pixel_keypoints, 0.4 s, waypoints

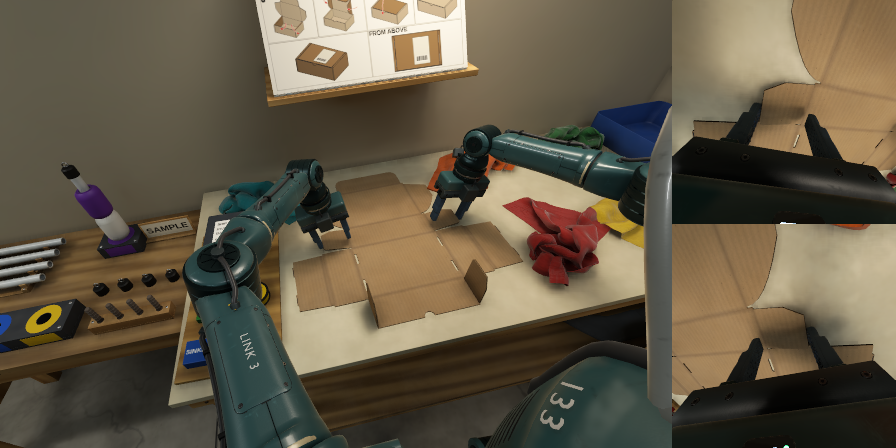R 287 -24 813, -13 73 67, 97 -5 24, 62. L -6 35 782, 28 64 71, 94 -35 -5, 62. Base. Camera 600, -7 -71 -70

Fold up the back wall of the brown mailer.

R631412474591468460615475472 L479456470518492462491513477
